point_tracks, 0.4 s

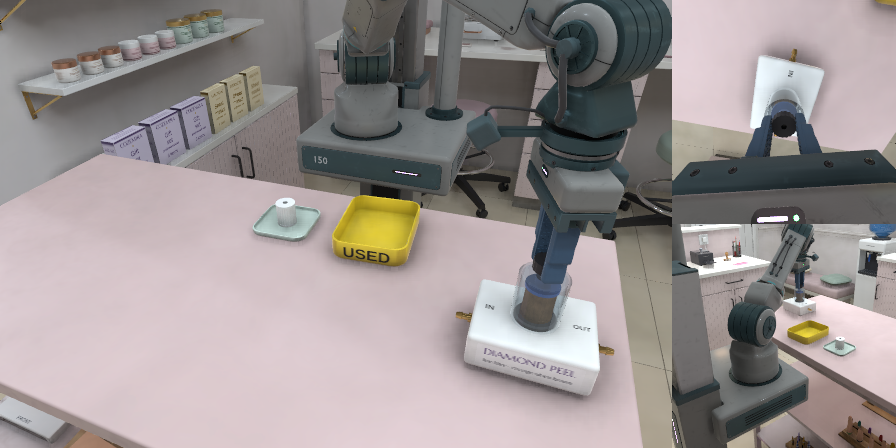R 226 40 500, 4 84 54, 9 -54 84, 28. Base. Camera 445, -4 -84 -54
0: (574.3, 157.1, 0.435)
1: (554.1, 274.5, 0.480)
2: (541.3, 247.2, 0.520)
base: (0.000, 0.000, 0.000)

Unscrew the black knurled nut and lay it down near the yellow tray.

0: (573.8, 157.3, 0.435)
1: (557.1, 264.3, 0.494)
2: (538.3, 257.1, 0.505)
